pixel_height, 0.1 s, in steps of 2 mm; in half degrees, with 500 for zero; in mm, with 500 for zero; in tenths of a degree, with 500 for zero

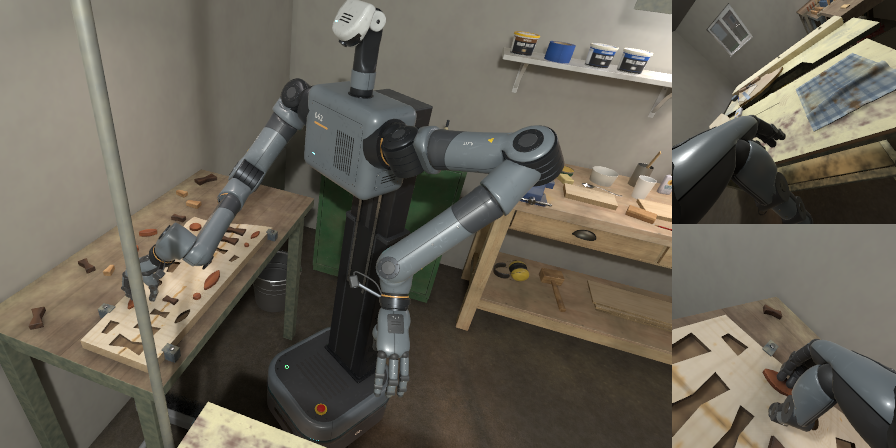R -438 831 851, -1 100 0, -99 -1 15, 32, tips 17 22 124, 26 71 125, 6 71 125, -13 40 66. L 175 741 595, 0 100 0, -4 0 100, 96, tips 17 13 122, 29 -106 123, 6 -107 125, -18 -107 121. Base. Camera 1725, 6 54 84, 99 -11 0

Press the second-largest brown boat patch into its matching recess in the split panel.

R137286454500500499490t501506498i500499500m500498499r500500500 L379366492 B500500500
